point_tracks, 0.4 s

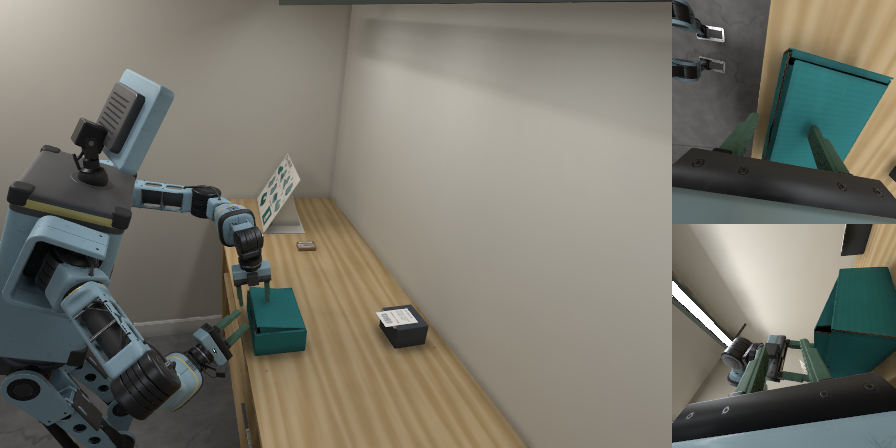R -267 270 1239, 64 -57 51, 32 80 50, 44. L -254 235 1380, 0 90 43, 96 -12 25, 69. Base. Camera 1754, 10 -91 -41
0: (205.1, 350.7, 1.178)
1: (234.1, 311.6, 1.223)
2: (244.0, 327.7, 1.255)
10: (249.9, 265.2, 1.329)
11: (267.6, 296.1, 1.392)
12: (238.7, 300.9, 1.369)
base: (0.000, 0.000, 0.000)

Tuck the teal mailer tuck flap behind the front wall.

0: (219.2, 350.0, 1.149)
1: (251.1, 314.6, 1.217)
2: (255.3, 333.0, 1.245)
10: (248.8, 245.9, 1.381)
11: (257.5, 280.0, 1.422)
12: (251.1, 281.3, 1.417)
